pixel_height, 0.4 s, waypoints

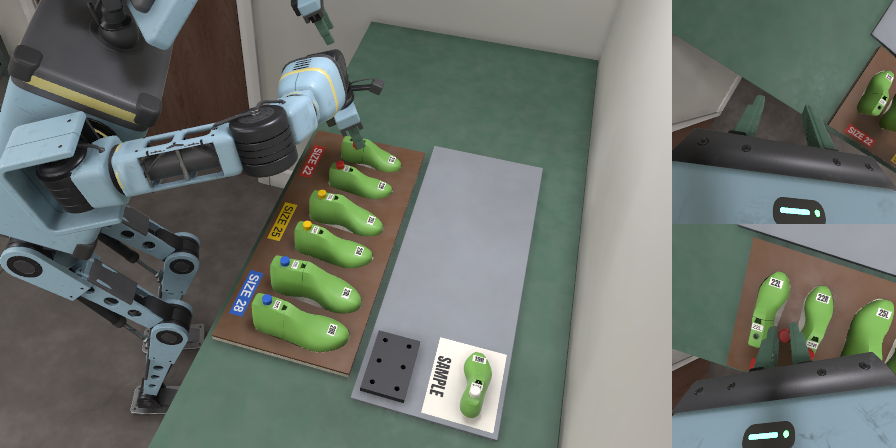R 49 989 1138, 34 94 7, 21 -1 -98, 17. L -19 911 1445, 42 91 2, 4 0 -100, 53. Base. Camera 1099, 0 74 67, 100 0 0

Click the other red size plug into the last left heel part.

R353126105500500500483 L327031188 B500500500
